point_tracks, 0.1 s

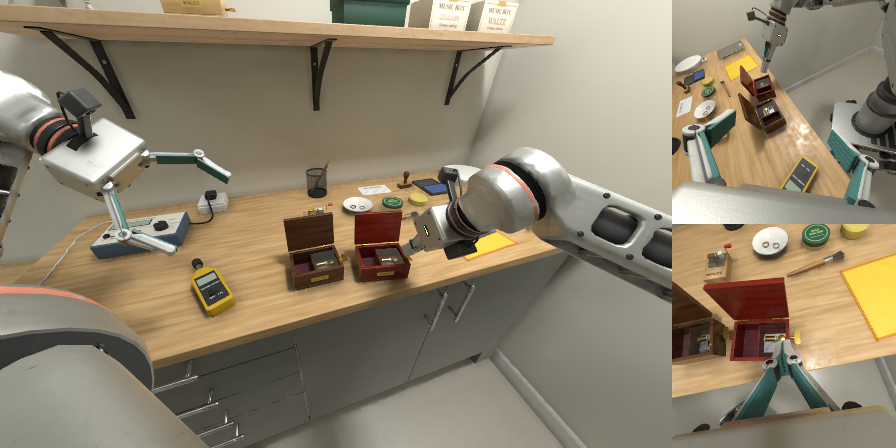R 167 57 506, -17 36 92, 96 -16 24, 0. L -219 -21 376, 81 48 32, -26 80 -54, 144. Camera 418, 0 -83 -56
0: (440.7, 230.5, 0.396)
1: (405.0, 248.9, 0.504)
2: (412.8, 247.3, 0.508)
10: (125.0, 170.8, 0.337)
11: (173.0, 253.3, 0.332)
12: (229.8, 177.1, 0.421)

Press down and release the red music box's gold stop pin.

0: (436.1, 233.9, 0.410)
1: (402.3, 250.9, 0.518)
2: (409.9, 249.3, 0.522)
10: (124.9, 170.8, 0.337)
11: (172.9, 253.3, 0.332)
12: (229.8, 177.1, 0.421)
